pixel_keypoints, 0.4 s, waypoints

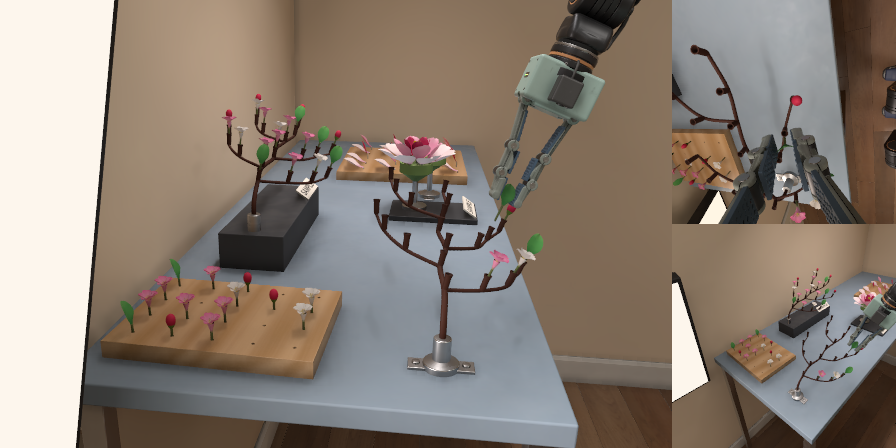R 248 -50 899, -39 90 19, 92 39 4, 19. Base. Camera 401, 1 -95 -31

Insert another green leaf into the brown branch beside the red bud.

R705335498657445502679459502 B500500500
